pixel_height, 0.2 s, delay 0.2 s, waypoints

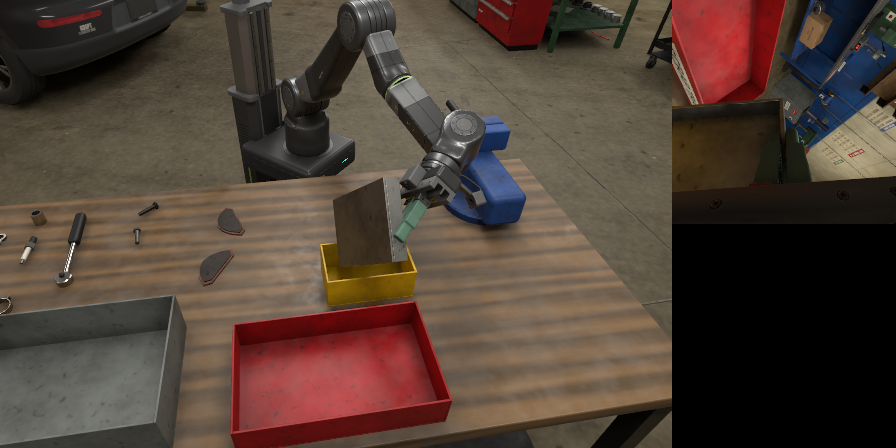R 102 500 548, -54 37 -76, 39 -69 -61, 4. Camera 738, 0 66 75, 100 0 0

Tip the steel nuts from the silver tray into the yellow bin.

R408232234497500512496
